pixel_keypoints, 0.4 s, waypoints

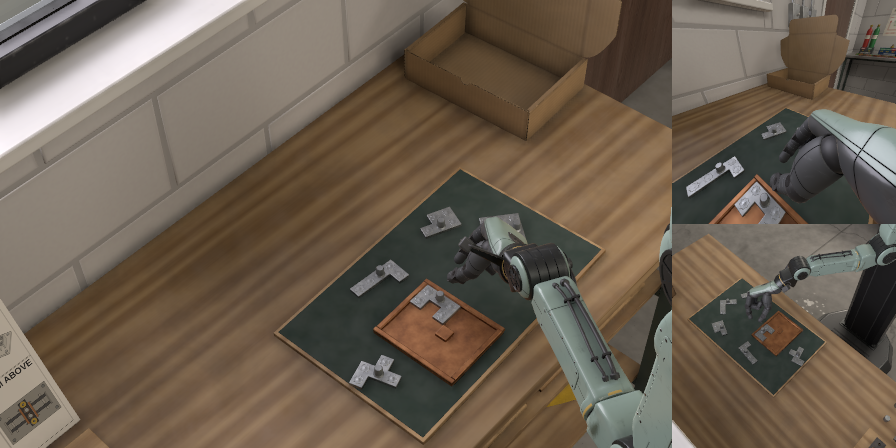R 204 69 1814, -50 43 75, 34 -70 63, 10, tips 20 36 149, 21 77 150, 8 52 85, -14 50 75. Base. Camera 1479, -5 -67 -74

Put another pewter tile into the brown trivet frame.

R679503506635542515648525513t499499500i500500500m500500504r500498505 B500500500
